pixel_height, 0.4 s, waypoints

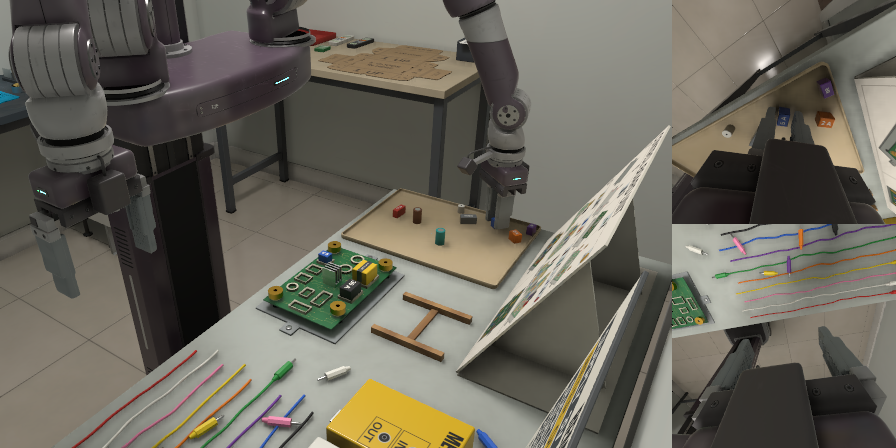R -264 362 560, 0 100 1, -57 1 -82, 94. L 306 581 1028, 0 100 -1, 26 -1 -96, 25. Base. Camera 606, -1 50 87, 100 2 0

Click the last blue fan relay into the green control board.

R107260244499500500500 L497217024500500501475 B501500500
